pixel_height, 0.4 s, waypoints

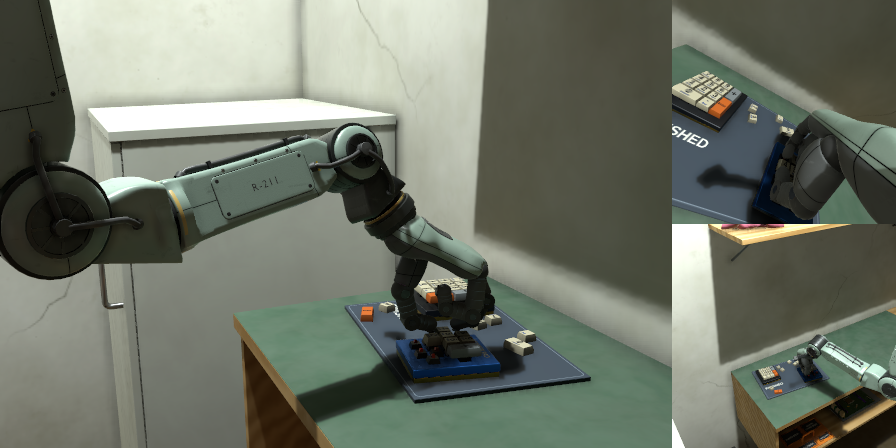R 129 358 901, 0 100 0, 100 0 7, 6, tips 23 38 128, 24 74 130, 8 52 83, -13 49 74. Camera 394, 0 23 97, 100 2 0

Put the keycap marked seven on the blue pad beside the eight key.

R443330040501499500501t500499500i499500500m500500506r500499505
